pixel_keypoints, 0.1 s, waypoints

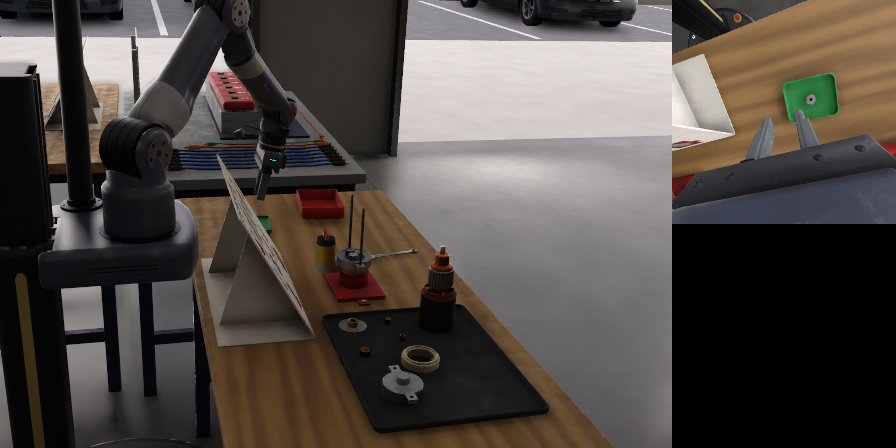R -196 -80 2012, -25 92 30, -24 -36 90, 32. Base. Camera 783, 4 -93 -36

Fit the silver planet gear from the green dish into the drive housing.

R431404519422474519419463519 B500499500
